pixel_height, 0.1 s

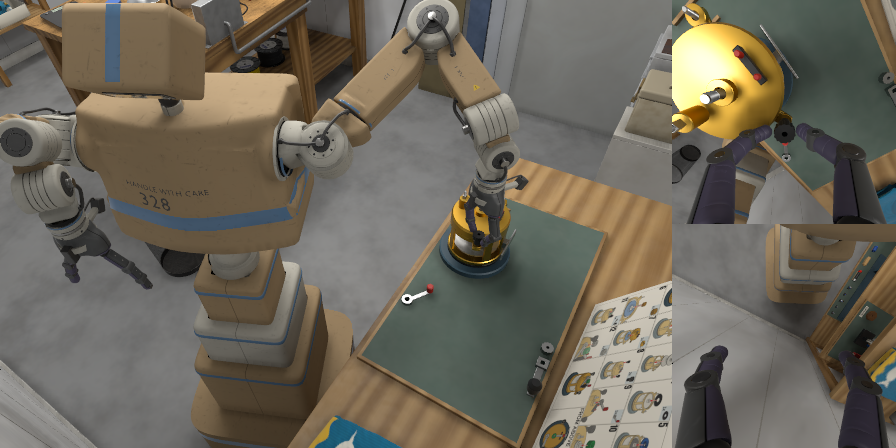R -483 714 543, 0 100 0, 99 0 -16, 126, tips 0 -74 146, 0 74 147. L 243 830 707, 0 100 0, 36 0 -93, 27, tips 0 22 146, 0 -22 146. Base. Camera 999, -6 74 67, 100 8 0

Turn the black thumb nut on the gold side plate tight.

R109279286 L478233169500439500501t500500500i500500500 B500500500
